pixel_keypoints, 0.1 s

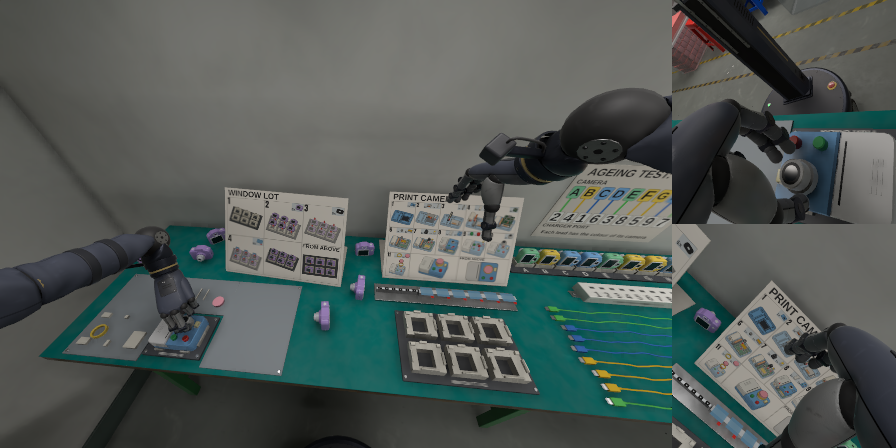R 261 -19 440, 0 76 65, -11 -64 76, 96, tips 15 -12 123, 21 106 124, 4 106 125, -13 107 122, -28 104 102. L -410 253 601, 0 76 65, -52 -56 65, 38, tips 15 -21 124, 24 -74 126, 6 -73 125, -10 -41 60, -22 -40 54. Base. Camera 658, 0 -76 -65

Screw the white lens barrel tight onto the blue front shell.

R659397499 L324603499341630490354650508t499500500i500501500m500500500r500499504l500501504 B500500500
